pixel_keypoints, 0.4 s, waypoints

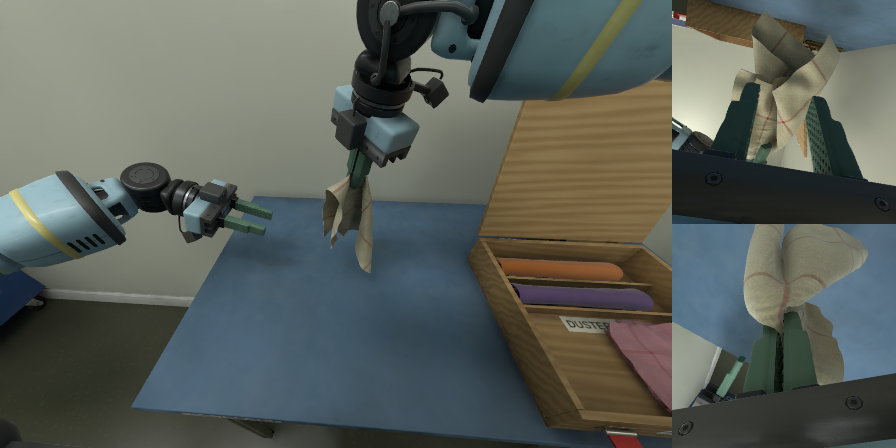R 31 -75 368, -15 58 80, 57 71 -41, 3. L -147 -5 451, 94 30 16, 8 -66 74, 36. Base. Head 5 42. Camera 449, 0 -74 -67

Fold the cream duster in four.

R533323488514422504521439492 L370469511435481497427505506 B500500500 E500500
